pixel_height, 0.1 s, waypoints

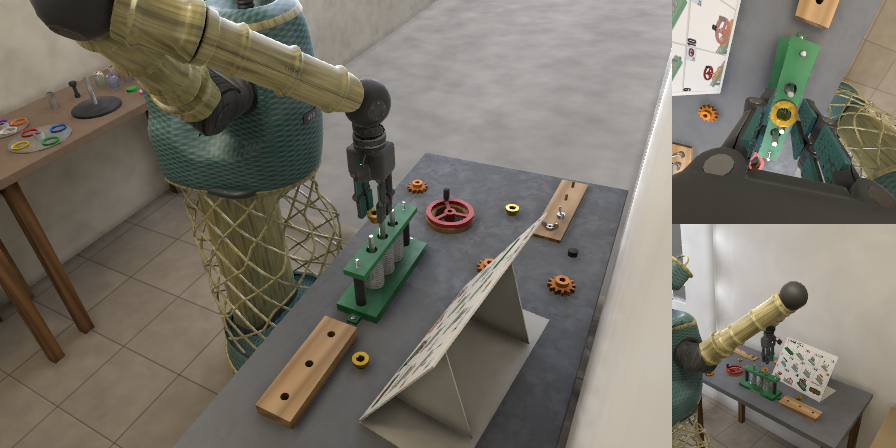R 19 625 900, 1 100 0, -86 0 51, 31. Base. Camera 862, -6 59 81, 100 10 0

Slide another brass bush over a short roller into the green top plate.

R369221205499500500469 B500500500
